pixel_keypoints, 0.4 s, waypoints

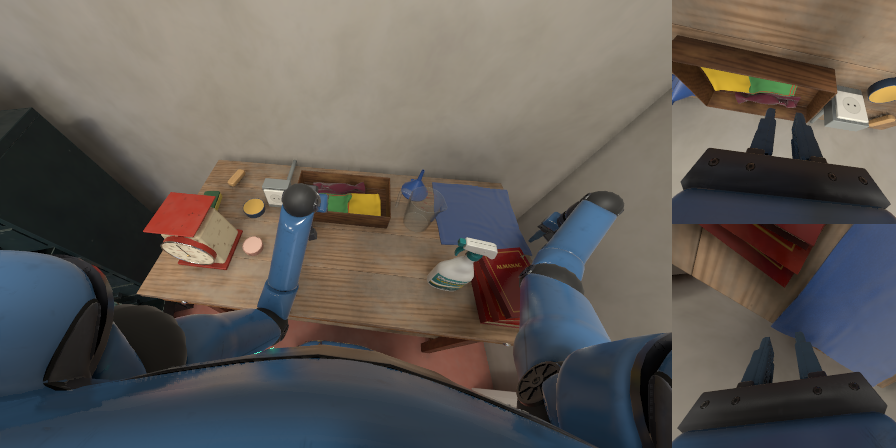R 702 64 771, 8 50 86, -62 -65 44, 32. L -63 -67 716, 7 -7 100, -99 -9 7, 26. Base. Camera 747, 0 -56 -83

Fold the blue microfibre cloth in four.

R727501506708534506693519506 L472466500 B500500500
